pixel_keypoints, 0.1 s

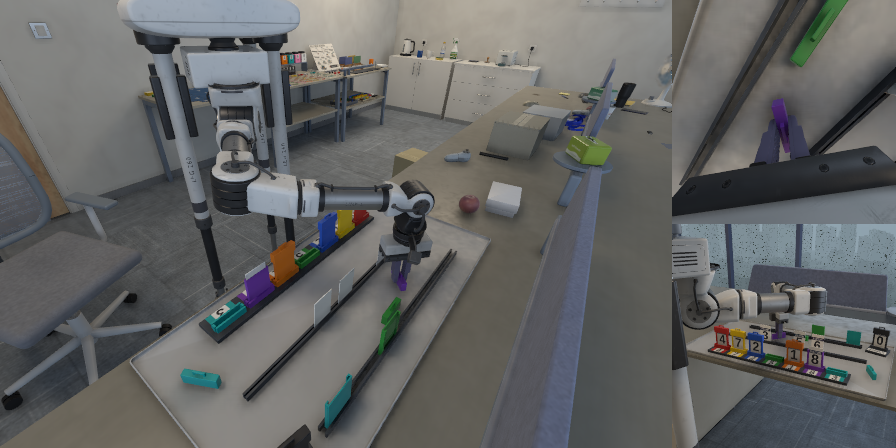R 159 131 774, -3 82 57, -98 9 -18, 13. Base. Camera 567, 2 -83 -56

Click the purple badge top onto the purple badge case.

R568507480565566480558567483 B500500500
